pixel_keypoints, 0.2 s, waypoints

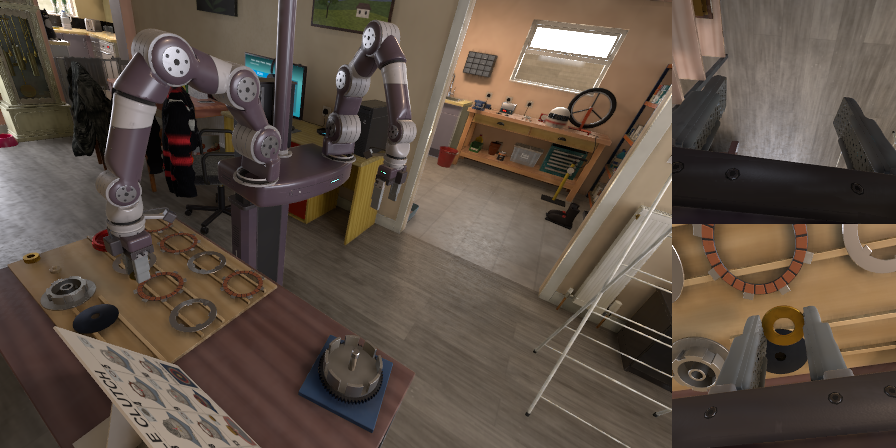R -477 116 746, -15 85 51, 82 40 -42, 34. L 156 -76 1004, -15 85 51, 65 -31 70, 94. Base. Camera 665, 15 -85 -51

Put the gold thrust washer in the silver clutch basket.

R313517484319576476324582495 L556412500556457500537471500 B500500500
